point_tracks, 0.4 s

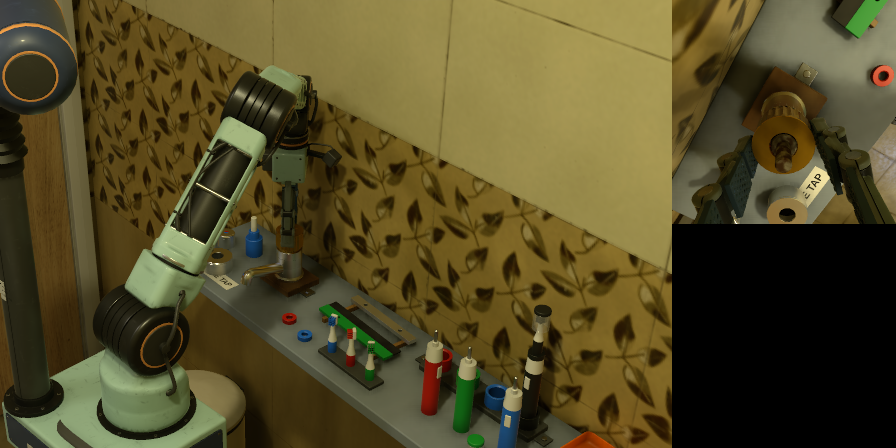R -89 8 2094, -4 86 50, -5 50 -86, 52. Base. Camera 1181, 3 -86 -50
0: (289.3, 171.5, 2.033)
1: (289.7, 217.8, 2.124)
2: (286.6, 236.9, 2.063)
base: (0.000, 0.000, 0.000)

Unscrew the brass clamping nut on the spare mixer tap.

0: (289.9, 170.8, 2.032)
1: (305.6, 219.3, 2.119)
2: (271.1, 234.1, 2.066)
